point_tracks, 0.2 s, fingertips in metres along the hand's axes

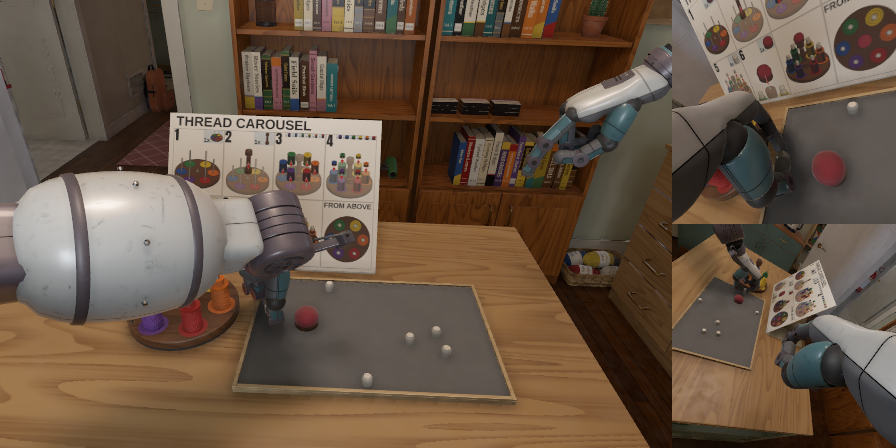R 392 -85 720, -3 86 51, -95 -18 25, 0, tips 44 96 117, 40 136 150, 8 50 80. L -115 144 745, -2 86 51, 48 46 -75, 0, tips 24 -42 133, 27 -72 135, 9 -54 80. Camera 530, 3 -86 -50
0: (602.6, 95.9, 0.659)
1: (584.5, 171.6, 0.718)
2: (571.1, 169.8, 0.723)
3 thumb: (0.044, 0.096, 0.117)
4 index: (0.040, 0.136, 0.150)
5 middle: (0.008, 0.050, 0.080)
10: (261.8, 249.6, 0.684)
11: (268.4, 312.8, 0.738)
12: (264.0, 305.5, 0.753)
13 thumb: (0.024, -0.042, 0.133)
14 index: (0.027, -0.072, 0.135)
15 middle: (0.009, -0.054, 0.080)

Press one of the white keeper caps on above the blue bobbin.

0: (602.7, 95.9, 0.659)
1: (584.7, 171.5, 0.718)
2: (571.2, 169.7, 0.722)
4 index: (0.040, 0.136, 0.149)
5 middle: (0.008, 0.049, 0.080)
10: (258.0, 228.6, 0.665)
11: (265.1, 294.9, 0.719)
12: (260.6, 287.9, 0.734)
13 thumb: (0.025, -0.048, 0.130)
14 index: (0.028, -0.066, 0.133)
15 middle: (0.009, -0.056, 0.079)
